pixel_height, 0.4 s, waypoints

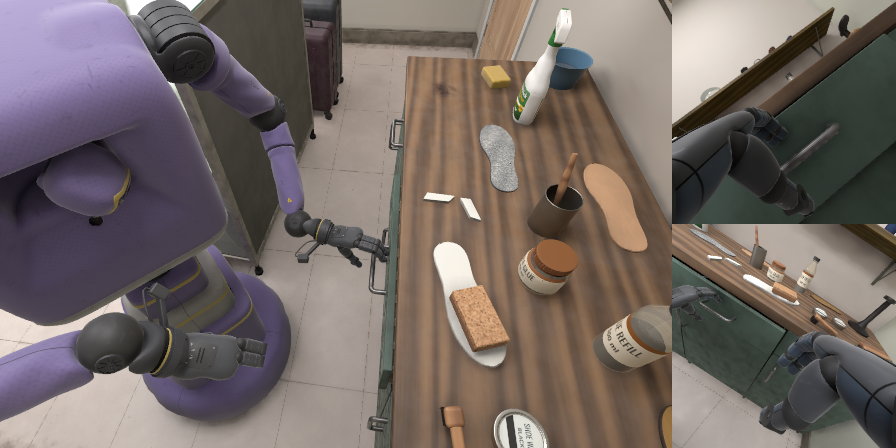R -183 597 187, 4 98 20, 99 -1 -13, 55, tips 17 5 105, 26 75 106, 7 75 106. L 63 764 466, 69 67 -27, -64 74 19, 75, tips 17 5 105, 26 -85 107, 7 -85 107. Camera 834, -2 80 60, 100 3 0

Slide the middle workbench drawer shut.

R236352236500500500501t500499500i500500500m500500500 L377258070500499501508t500500500i500498500m500485497
